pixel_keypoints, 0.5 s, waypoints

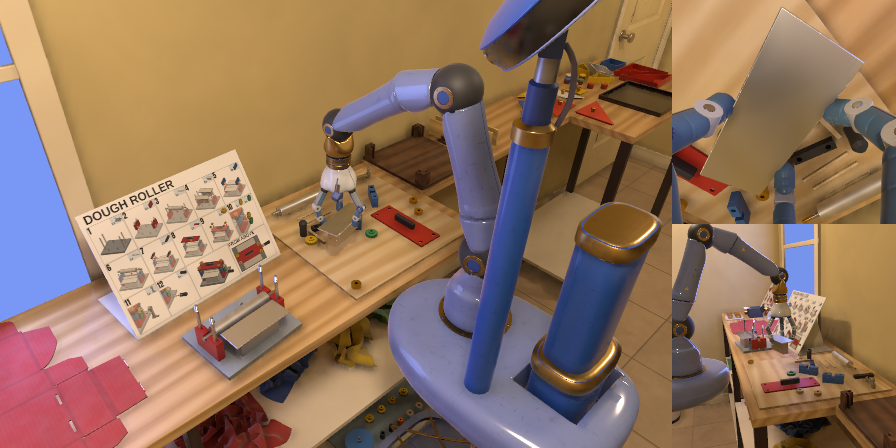R 7 -22 1375, 0 81 59, -83 -32 45, 70, tips 0 -49 147, 34 20 146, -34 20 146. Base. Camera 909, -1 -82 -58

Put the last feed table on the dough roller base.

R473417434490479456459485417t500513499i498492499m502492499 B500500500
